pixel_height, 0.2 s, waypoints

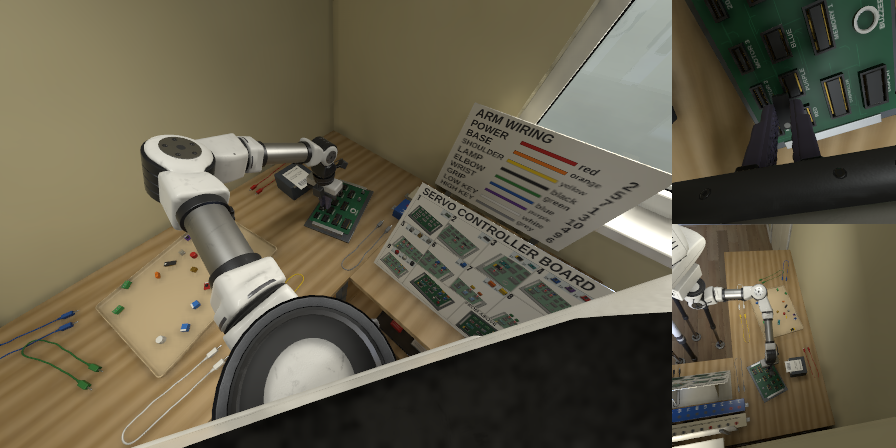R -38 618 523, 0 100 -1, 84 0 -54, 13. Base. Head -15 55. Camera 687, 0 82 57, 100 0 0

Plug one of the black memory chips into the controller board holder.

R338199069500490500487
